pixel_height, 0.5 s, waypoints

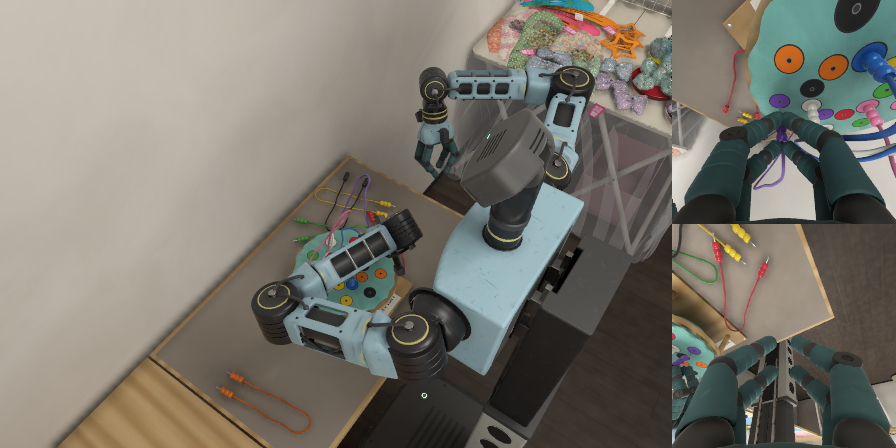R 259 1133 1060, 13 94 -31, 92 0 39, 14, tips 19 -15 131, 19 15 131, -19 15 131, -19 -15 131. L 97 1188 866, -19 86 47, -93 0 -38, 0, tips 19 3 132, 19 -7 133, -19 -9 133, -19 5 132. Base. Camera 1360, 0 79 61, 100 0 0

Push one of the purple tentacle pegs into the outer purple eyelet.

R436167227m500501500r500500500 L373242172500500500501t500477486i500534477m500534477r500467477 B500500500
